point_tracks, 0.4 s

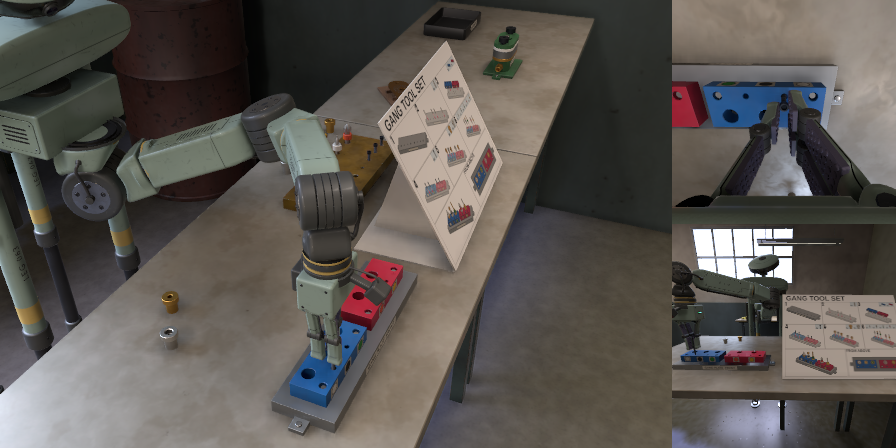R -9 174 947, 1 82 57, -41 52 -75, 9. Base. Camera 767, -1 -83 -56
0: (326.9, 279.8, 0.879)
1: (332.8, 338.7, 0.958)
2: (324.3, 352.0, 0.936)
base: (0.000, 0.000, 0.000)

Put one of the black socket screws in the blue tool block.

0: (326.8, 287.5, 0.888)
1: (331.3, 347.3, 0.963)
2: (325.5, 356.5, 0.948)
